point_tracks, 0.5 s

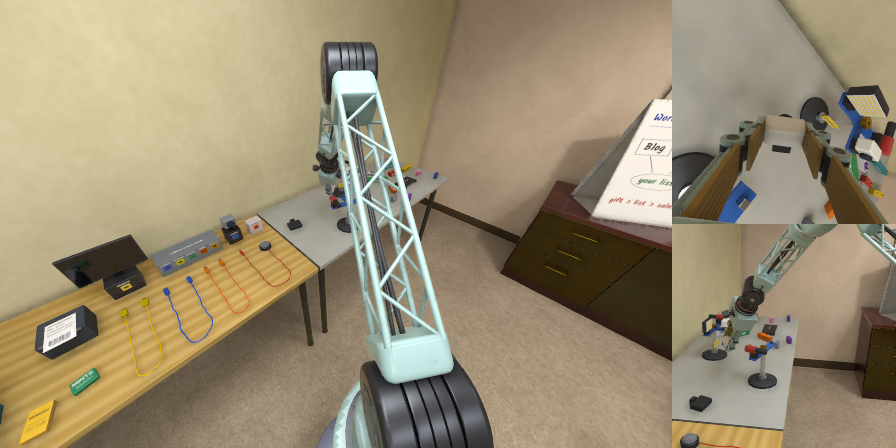R -27 -214 1310, 2 27 96, 30 -92 25, 54. Camera 812, 0 -79 -61
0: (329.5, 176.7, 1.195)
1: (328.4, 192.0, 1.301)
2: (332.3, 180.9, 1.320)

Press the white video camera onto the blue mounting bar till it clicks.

0: (339.0, 173.8, 1.164)
1: (332.5, 186.1, 1.275)
2: (339.2, 177.7, 1.288)
